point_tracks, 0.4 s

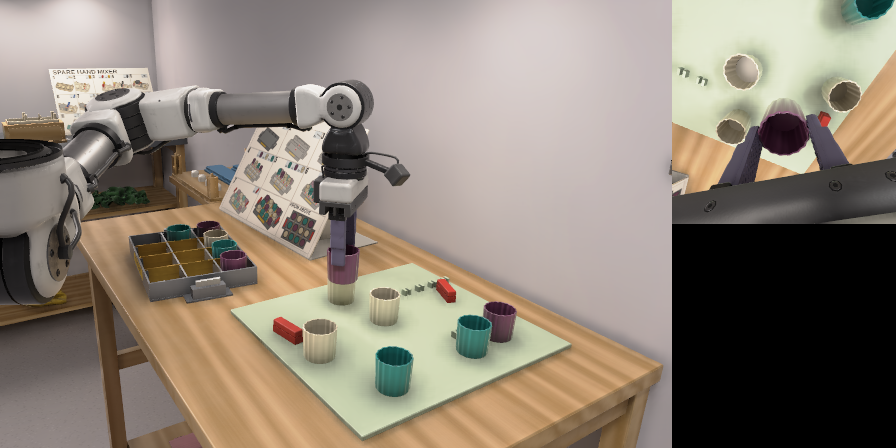R 11 42 888, -2 95 32, -27 30 -91, 48. Base. Camera 467, 3 -95 -32
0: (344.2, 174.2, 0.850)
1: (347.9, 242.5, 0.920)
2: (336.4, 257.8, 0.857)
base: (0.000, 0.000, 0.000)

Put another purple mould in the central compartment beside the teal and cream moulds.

0: (295.5, 162.6, 0.913)
1: (301.4, 227.9, 0.980)
2: (288.4, 239.9, 0.923)
